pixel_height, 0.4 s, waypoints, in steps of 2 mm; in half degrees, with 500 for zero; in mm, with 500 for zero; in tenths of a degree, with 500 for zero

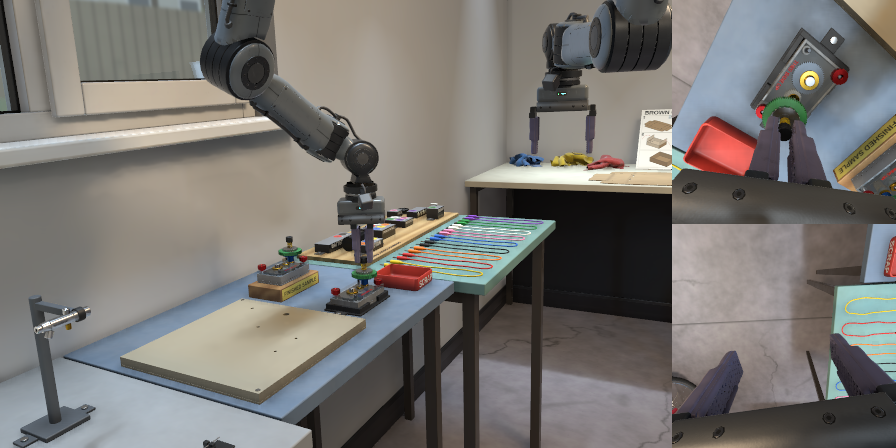R 453 140 1260, 0 100 0, -92 0 40, 94. L 39 344 1249, 0 100 0, -99 0 11, 14. Base. Camera 1239, -1 21 98, 100 6 0

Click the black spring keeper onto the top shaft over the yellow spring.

R561146550 L363255448500500500515 B500500500
